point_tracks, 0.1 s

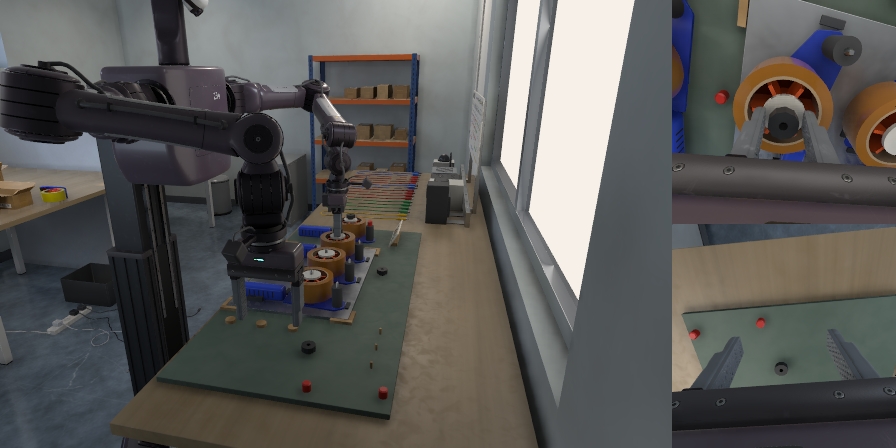R -108 146 724, 1 95 32, -97 -7 22, 84. L 6 18 1348, 1 95 32, -10 32 -94, 36. Base. Camera 551, -1 -95 -32
0: (263.8, 244.4, 0.686)
1: (298.9, 316.8, 0.713)
2: (238.6, 309.6, 0.736)
10: (336.8, 190.6, 1.309)
11: (336.2, 232.3, 1.321)
12: (337.9, 226.1, 1.374)
base: (0.000, 0.000, 0.000)

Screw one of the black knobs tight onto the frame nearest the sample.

0: (263.8, 244.4, 0.685)
1: (299.0, 316.8, 0.713)
2: (238.6, 309.6, 0.736)
10: (336.6, 190.5, 1.309)
11: (340.5, 231.9, 1.323)
12: (333.6, 226.2, 1.372)
